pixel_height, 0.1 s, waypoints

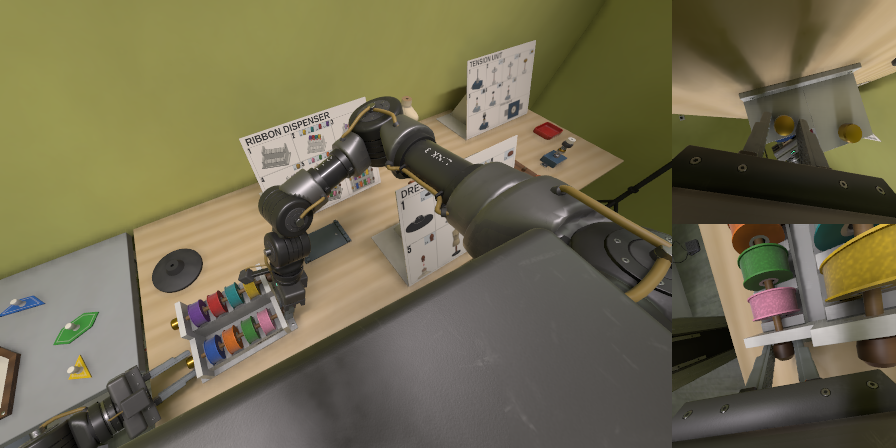R -124 611 160, -13 93 -35, -47 26 84, 26. L -330 614 39, 64 42 64, -45 -47 76, 34. Base. Camera 668, 0 83 56, 100 0 0

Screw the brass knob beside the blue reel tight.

R286308057499500501487 L187364054467501482500 B500500500
